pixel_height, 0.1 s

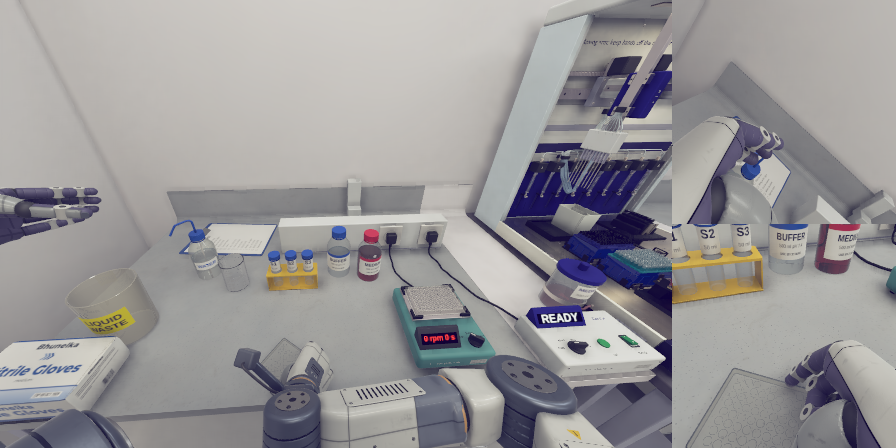R -93 508 255, -45 84 30, 55 0 83, 55, tips 15 -2 125, 15 93 125, 6 44 71, -10 40 63, -21 39 57. L -413 158 335, 74 24 62, 65 -7 -75, 96, tips 15 12 123, 21 -106 124, 4 -106 125, -13 -107 122, -28 -104 102. Base. Camera 527, 0 51 86, 100 0 0

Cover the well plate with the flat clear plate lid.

R295354057500494500485t500516501i501484501m500500498r500500498l501500498 L084202369 B500500500
